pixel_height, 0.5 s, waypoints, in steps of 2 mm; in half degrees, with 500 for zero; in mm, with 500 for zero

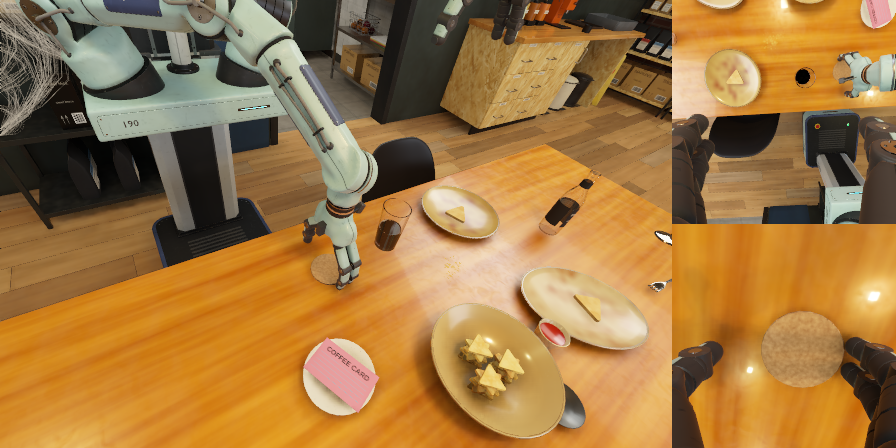R 54 605 498, -5 100 6, 64 8 -77, 130, tips 0 -77 176, 15 75 178, -15 76 178. L 274 115 656, 0 100 0, -85 0 -53, 152, tips 0 92 177, 15 -91 178, -15 -91 178. Camera 1383, 9 69 71, 99 -13 0

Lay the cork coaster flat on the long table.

R297217389501500500501t500500500i500501500m500499500 L475030634
